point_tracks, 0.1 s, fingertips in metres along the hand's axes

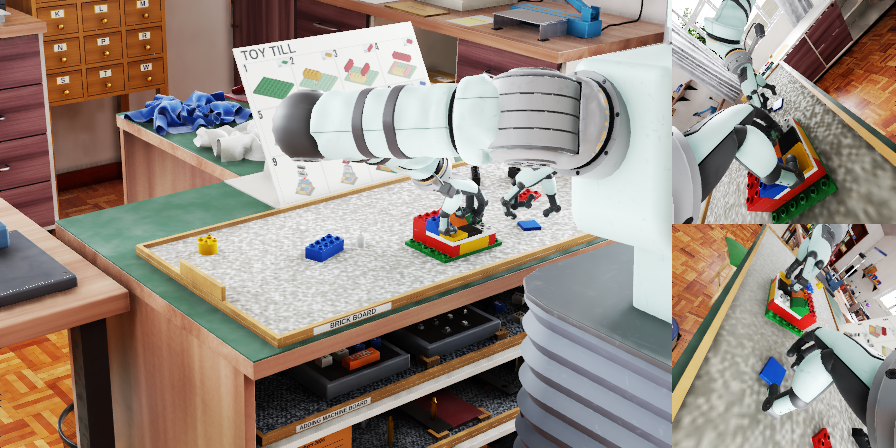R 329 -9 1906, -1 93 37, -98 7 -20, 30, tips 13 10 91, 13 68 92, 5 36 62. L 205 10 1795, 8 90 44, -75 34 -56, 21, tips 13 -16 90, 14 -63 91, 5 -36 62. Camera 723, 1 -93 -37
0: (534.1, 150.8, 1.861)
1: (542.3, 217.0, 1.911)
2: (514.8, 219.0, 1.901)
3 thumb: (0.013, 0.010, 0.091)
4 index: (0.013, 0.068, 0.092)
5 middle: (0.005, 0.036, 0.062)
10: (460.3, 160.2, 1.742)
11: (453.8, 233.6, 1.783)
12: (471.5, 224.6, 1.806)
13 thumb: (0.013, -0.016, 0.090)
14 index: (0.014, -0.063, 0.091)
15 middle: (0.005, -0.036, 0.062)

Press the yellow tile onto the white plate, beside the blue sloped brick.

0: (534.0, 150.9, 1.861)
1: (542.4, 217.1, 1.911)
2: (514.7, 219.0, 1.901)
3 thumb: (0.012, 0.010, 0.091)
4 index: (0.013, 0.069, 0.092)
10: (460.1, 166.3, 1.746)
11: (453.7, 239.4, 1.787)
12: (471.3, 230.5, 1.810)
14 index: (0.014, -0.063, 0.092)
